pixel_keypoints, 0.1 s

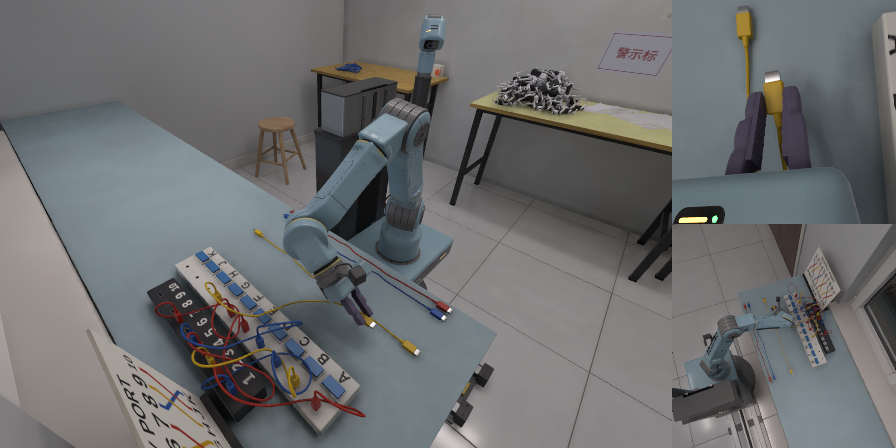R 48 182 594, 56 83 -1, -63 42 -65, 15. Base. Camera 555, 2 -80 -60

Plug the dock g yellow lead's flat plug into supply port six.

R483545454519620462514629475 B500500500
